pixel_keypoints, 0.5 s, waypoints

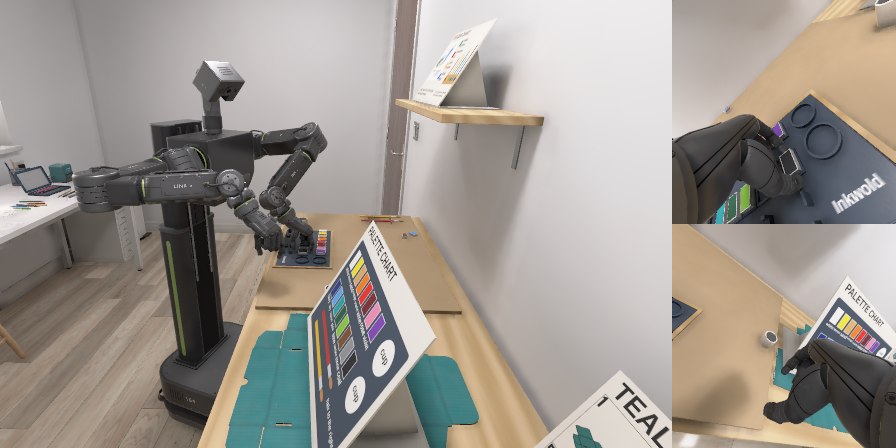R -172 76 976, -3 93 36, 94 14 -30, 27, tips 12 12 105, 13 66 106, 5 37 62, -9 34 56, -18 33 50. L -110 88 1250, -2 93 36, -100 -1 -3, 20, tips 13 -16 105, 13 -60 105, 5 -38 53, -8 -35 47, -18 -35 42. Base. Camera 563, 3 -93 -36

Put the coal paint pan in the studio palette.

R432477500426540499440544501t500500500i500500500m500500500r500500500l500500500 L467481496454529494469532496t500505500i500492500m500501508r500500507l500501504 B500500500
